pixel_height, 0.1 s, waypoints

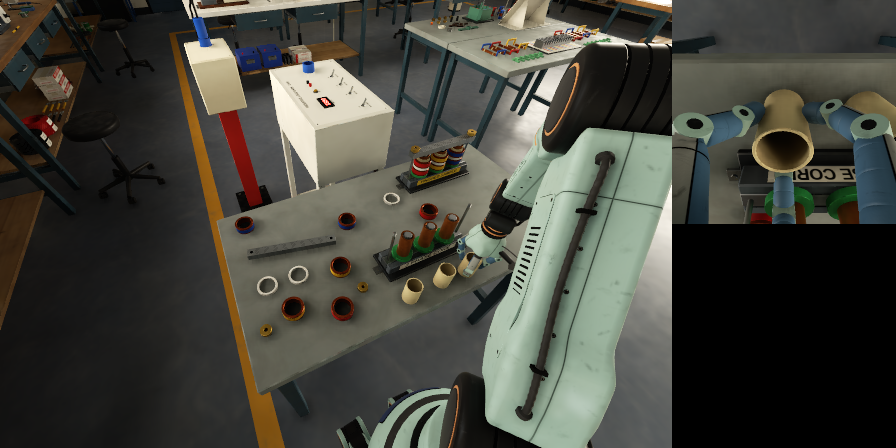R 379 668 423, 0 100 0, -100 0 10, 38, tips 0 -27 146, 22 13 146, -25 14 146. Base. Camera 709, 0 76 65, 100 0 0

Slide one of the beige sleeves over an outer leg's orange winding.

R470262046501499500485t500512496i485491493m515492494 B500500500
